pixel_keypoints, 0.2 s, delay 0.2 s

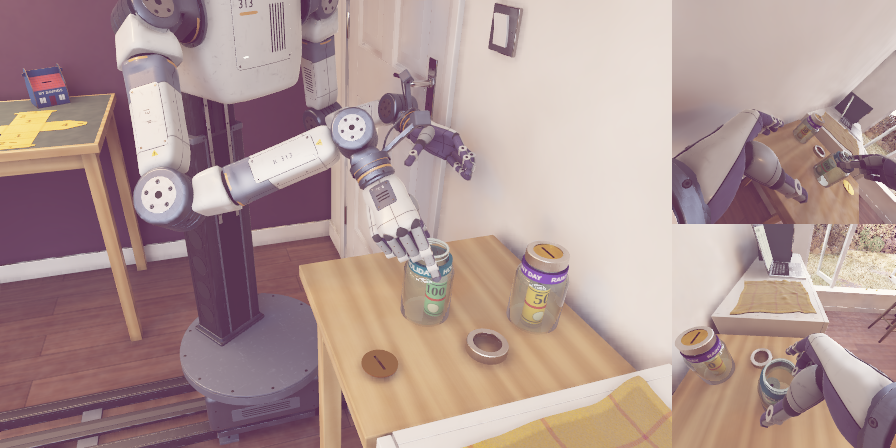R 145 47 792, 54 74 41, -2 50 -87, 69, tips 15 -13 123, 15 101 125, 7 42 74, -10 40 66, -22 39 60. L 206 -121 1017, -20 74 -65, -98 -10 18, 96, tips 15 12 123, 21 -106 124, 4 -106 125, -13 -107 122, -28 -104 102. Camera 557, 0 -87 -50

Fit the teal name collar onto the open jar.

R555452495590522485596558507t500517499i500489500m499501501r500500500l500500500 L605359492573411491630418492t500492502i500504501m500502500r500502500l500501501
